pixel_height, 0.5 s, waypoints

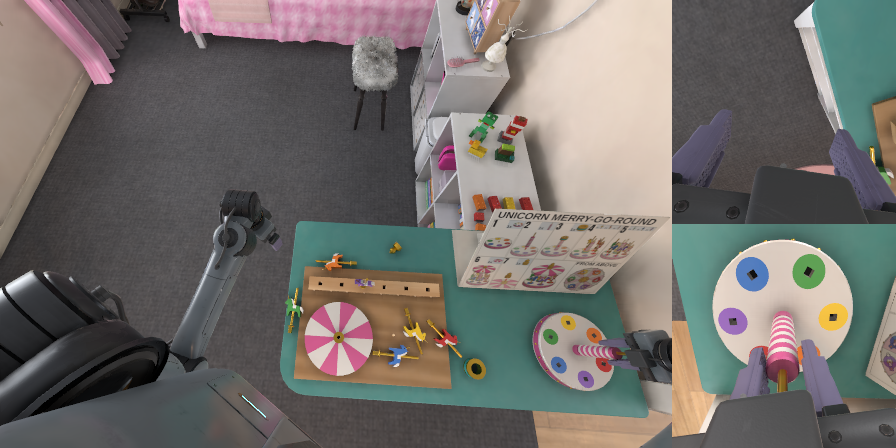R 674 737 -49, 0 100 -1, -16 1 99, 33. L -212 767 261, 0 100 0, 82 0 -58, 94. Base. Head 35 69. Camera 881, 0 93 36, 100 0 0

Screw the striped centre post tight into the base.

R612351145501507500467 L263235114 B500500500
